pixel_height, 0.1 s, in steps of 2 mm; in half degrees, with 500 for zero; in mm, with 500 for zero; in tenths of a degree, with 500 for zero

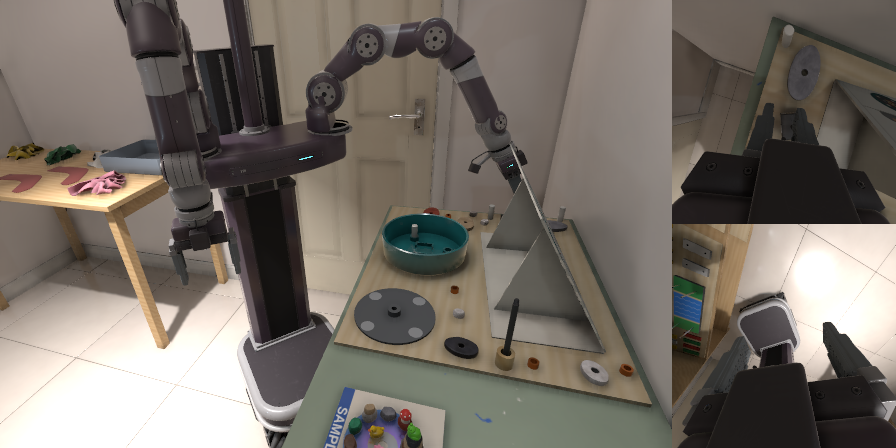R -285 432 637, 0 100 0, -96 0 -29, 94. L 503 461 1003, 45 89 -9, -17 -2 -99, 26. Base. Camera 1367, -3 47 88, 100 6 0

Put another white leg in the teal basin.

R210270468500500500500 L527192451500497497500 B500500500
